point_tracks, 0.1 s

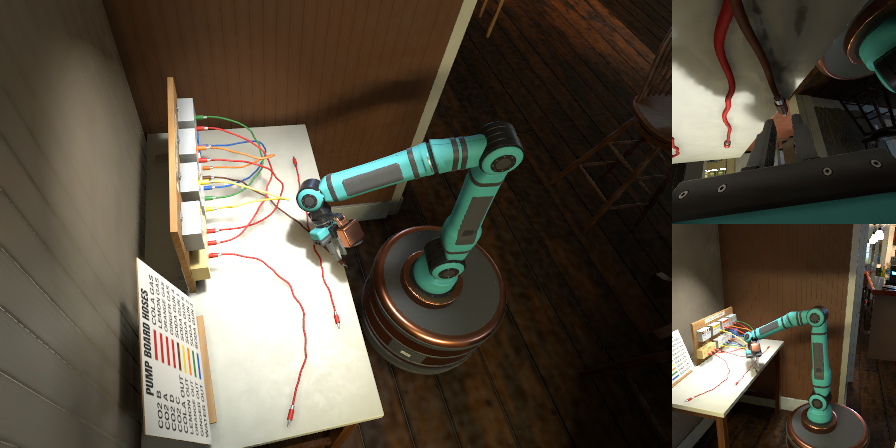R 12 98 1404, 39 83 40, 67 -55 50, 21. Camera 1229, 12 -58 -81
0: (324.1, 222.4, 1.355)
1: (334.5, 256.9, 1.393)
2: (342.9, 249.4, 1.414)

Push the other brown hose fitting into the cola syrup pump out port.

0: (320.4, 226.2, 1.381)
1: (333.4, 260.4, 1.407)
2: (341.7, 253.0, 1.427)
